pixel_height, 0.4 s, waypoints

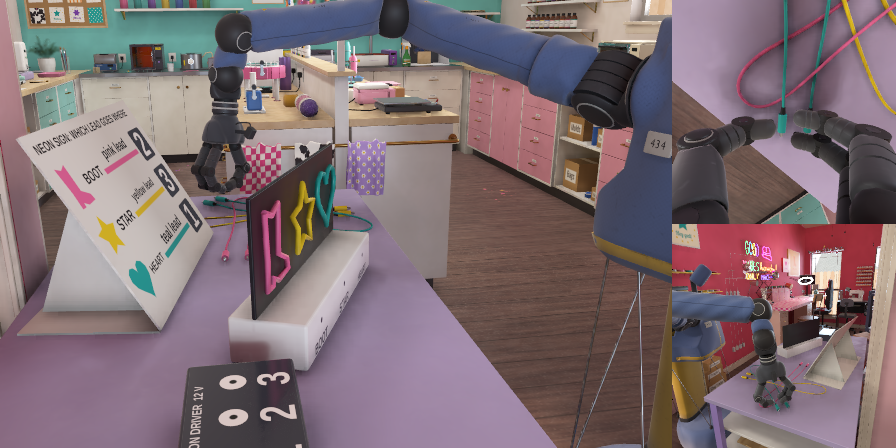R -268 364 1437, -7 99 -11, -54 -13 -83, 18, tips 0 -21 158, 15 20 160, -15 20 160. Base. Camera 391, 0 30 95, 100 1 0

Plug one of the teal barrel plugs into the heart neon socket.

R224201002499501500499t500500500i500500501m500500500
